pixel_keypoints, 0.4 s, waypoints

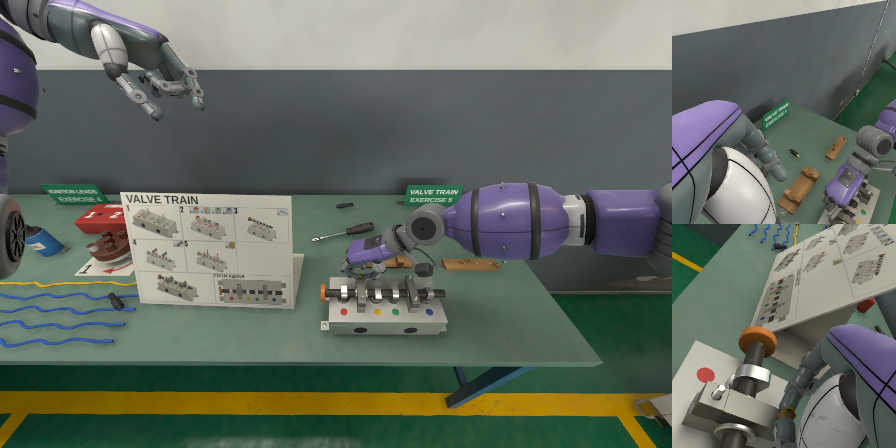R 58 133 548, -4 73 68, -98 -18 13, 0, tips 17 36 106, 19 55 108, 7 45 62, -10 43 56. L -224 -167 314, 49 84 22, -64 52 -57, 25, tips 15 -19 125, 15 -75 125, 6 -43 74, -10 -40 66. Base. Head 0 42. Camera 575, 0 -74 -67

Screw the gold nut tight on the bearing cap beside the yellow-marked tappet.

R529533495527585491518576504t502508497i501492496m500500500r500499501 L279186498324325503354316495t500500500i500500500m500500500r500500500 B500500500 E500500
